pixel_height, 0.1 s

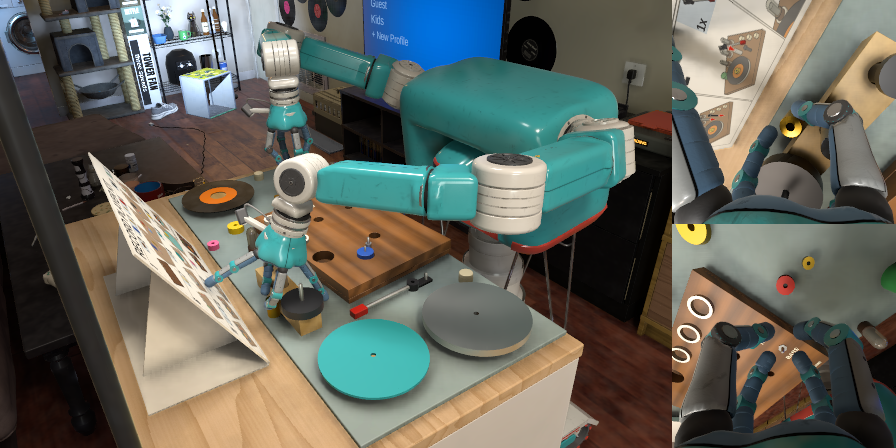R -124 451 1091, -1 100 0, 88 1 47, 28, tips 0 -21 123, 20 0 123, 0 21 123, -21 0 123. L -144 535 722, -35 93 -9, -24 0 97, 23, tips 0 18 123, 97 0 108, 0 -18 123, -96 0 108. Base. Camera 584, -3 49 87, 100 6 0

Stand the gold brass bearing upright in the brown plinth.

R290159133500500500501t500500500i500500500m500500500r500500500 L267297043t500500500i499500501m500500500r500500501 B500500500
